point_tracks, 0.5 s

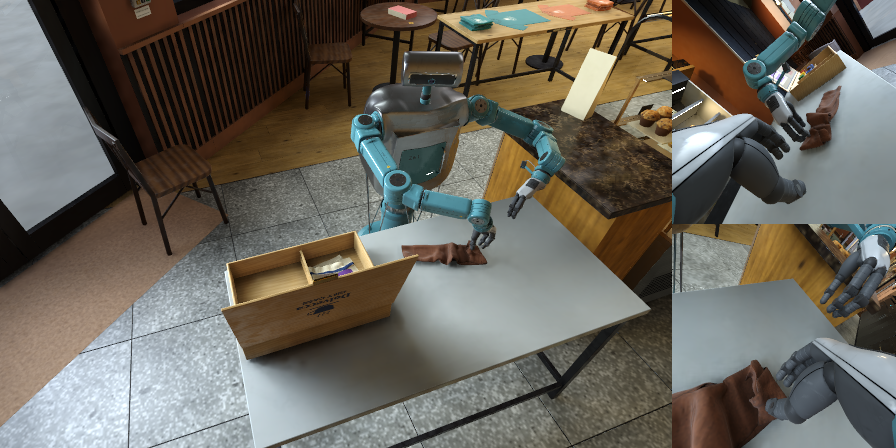R 521 78 1473, -14 76 64, 87 -22 44, 29, tips 15 25 124, 21 69 125, 4 69 125. L 666 -44 1492, -20 83 51, 66 -27 70, 45, tips 15 -17 124, 21 -77 125, 4 -77 125. Base. Camera 1162, -2 -71 -70
0: (489.0, 219.3, 1.396)
1: (471.7, 245.8, 1.462)
2: (481.2, 242.6, 1.484)
3: (0.015, 0.025, 0.124)
4: (0.021, 0.069, 0.125)
5: (0.004, 0.069, 0.125)
10: (528.0, 182.6, 1.430)
11: (516.6, 209.0, 1.515)
12: (510.5, 213.4, 1.469)
13: (0.015, -0.017, 0.124)
14: (0.021, -0.077, 0.125)
15: (0.004, -0.077, 0.125)
base: (0.000, 0.000, 0.000)

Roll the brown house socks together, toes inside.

0: (495.9, 217.6, 1.408)
1: (478.4, 243.9, 1.474)
2: (487.8, 240.7, 1.496)
10: (528.0, 182.6, 1.430)
11: (516.6, 208.9, 1.514)
12: (510.5, 213.3, 1.469)
